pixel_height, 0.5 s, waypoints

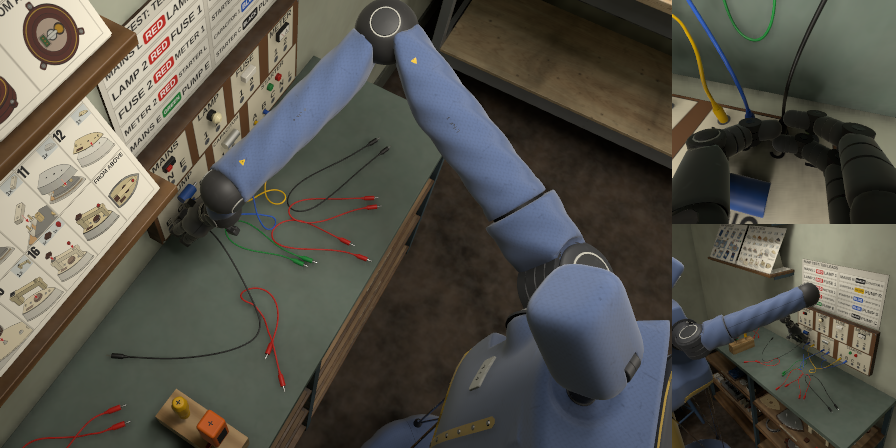R -252 1374 758, -41 83 38, -46 17 -87, 0, tips 0 -14 161, 15 9 161, -15 -3 156. Base. Camera 1489, 6 87 48, 100 -7 0

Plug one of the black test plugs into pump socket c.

R188217116501500501524t500490497i500514499m500525505 B500500500
